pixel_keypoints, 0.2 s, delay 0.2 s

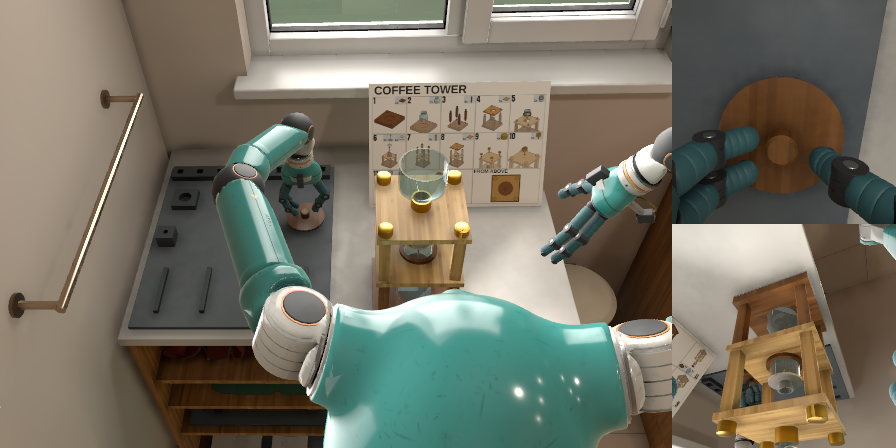R 384 -4 1124, -48 44 76, -35 70 -62, 126, tips 0 -75 146, 12 74 147, -12 74 147. L -73 -41 1559, 4 68 73, 100 -1 -4, 30, tips 0 24 145, 12 -23 146, -12 -23 146. Base. Camera 1971, -4 -68 -74

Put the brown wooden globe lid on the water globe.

R777445501727452501715541500 L464424507481479506457479506t500501500i500500500m500500500 B500500500
